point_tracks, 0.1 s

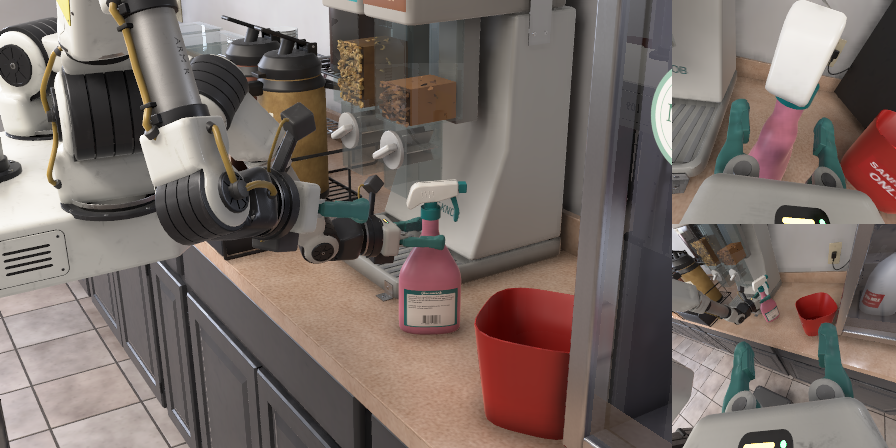R -13 -20 917, 52 -1 85, 84 15 -52, 72. L 152 15 1465, 94 -4 33, 33 34 -88, 72. Camera 742, -3 -93 -37
0: (253.4, 202.4, 0.815)
1: (286.6, 197.9, 0.941)
2: (360.3, 210.0, 0.893)
10: (358.8, 235.3, 1.425)
11: (437.7, 242.2, 1.424)
12: (414.7, 222.8, 1.505)

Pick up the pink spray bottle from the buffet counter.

0: (253.4, 202.3, 0.815)
1: (286.6, 197.8, 0.941)
2: (360.3, 209.8, 0.894)
10: (364.5, 234.5, 1.428)
11: (443.2, 241.6, 1.428)
12: (420.1, 222.2, 1.509)
